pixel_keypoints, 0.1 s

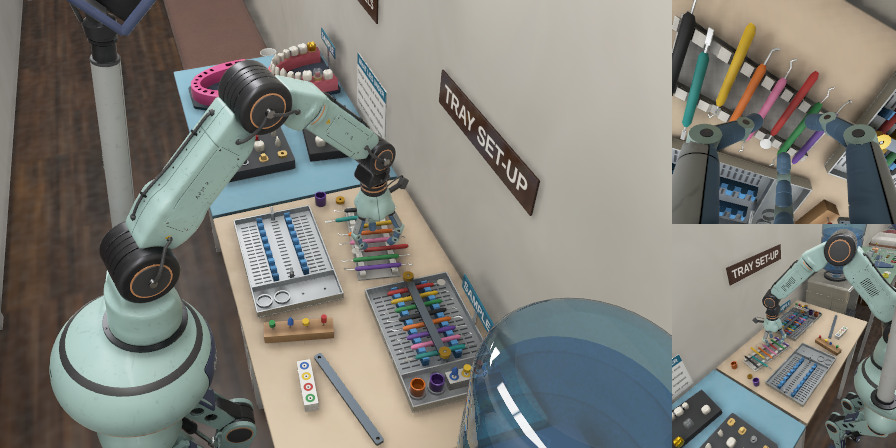R 95 30 1604, 7 73 68, 17 67 -72, 55, tips 0 -36 147, 31 18 146, -31 18 146. Base. Camera 1168, -2 -74 -67

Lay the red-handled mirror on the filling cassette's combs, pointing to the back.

R540467504539509502544538505t500499500i500500500m500500500 B500500500
